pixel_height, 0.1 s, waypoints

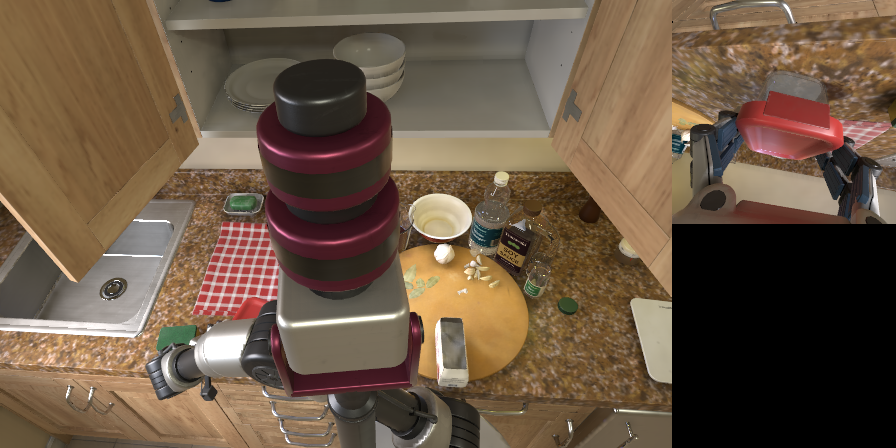R -287 965 521, 29 71 65, -92 1 40, 97. Camera 1047, -5 74 67, 100 7 0

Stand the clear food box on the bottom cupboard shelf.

R256307136500522500489
